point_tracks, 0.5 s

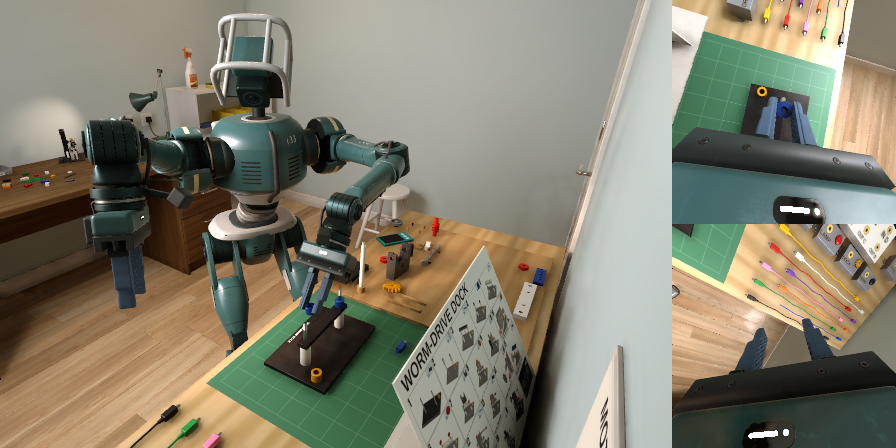R -291 98 583, 4 98 17, 23 16 -96, 50. L -51 163 813, -32 93 -15, -87 -23 45, 20. Base. Camera 637, 3 -91 -42
0: (120.8, 208.1, 0.562)
1: (137.1, 283.8, 0.617)
2: (125.1, 299.6, 0.549)
10: (329.3, 248.0, 0.832)
11: (301.3, 301.6, 0.822)
12: (318.2, 308.0, 0.805)
base: (0.000, 0.000, 0.000)

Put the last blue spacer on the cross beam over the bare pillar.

0: (121.1, 208.1, 0.562)
1: (137.4, 283.8, 0.617)
2: (125.4, 299.6, 0.550)
10: (328.8, 250.3, 0.831)
11: (304.8, 305.5, 0.817)
12: (313.2, 308.8, 0.808)
